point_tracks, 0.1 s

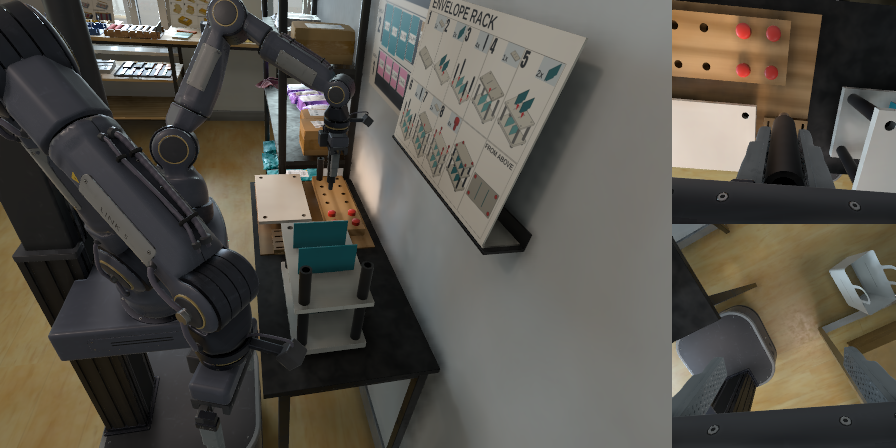R -146 249 539, -8 80 59, -14 58 -81, 110. L -10 -155 1090, -9 80 59, 20 60 -78, 24. Base. Camera 772, 9 -80 -59
0: (224.4, 347.6, 0.469)
1: (246.8, 359.8, 0.592)
2: (213.5, 448.0, 0.487)
10: (335.2, 128.6, 1.018)
11: (333.0, 172.3, 1.072)
12: (329.9, 164.8, 1.107)
base: (0.000, 0.000, 0.000)

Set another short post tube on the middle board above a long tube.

0: (224.2, 347.9, 0.468)
1: (246.7, 360.0, 0.591)
2: (213.4, 448.3, 0.487)
10: (337.7, 129.4, 0.966)
11: (334.3, 173.2, 1.029)
12: (332.8, 169.5, 1.045)
